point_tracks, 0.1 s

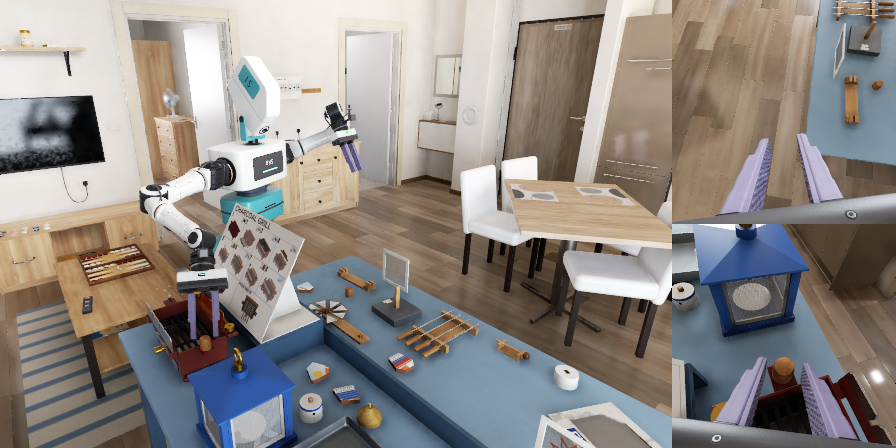R -341 284 1107, 14 92 -36, -98 8 -19, 44. L 87 -235 1804, 37 93 4, -60 28 -75, 34. Base. Camera 780, -1 -94 -34
0: (202.3, 287.5, 1.150)
1: (216.3, 331.2, 1.113)
2: (190.8, 334.2, 1.101)
10: (344.9, 140.8, 1.799)
11: (351.9, 168.5, 1.784)
12: (359.1, 166.2, 1.824)
base: (0.000, 0.000, 0.000)

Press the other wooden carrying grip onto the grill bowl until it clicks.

0: (201.4, 277.7, 1.150)
1: (215.5, 321.0, 1.113)
2: (190.0, 324.0, 1.101)
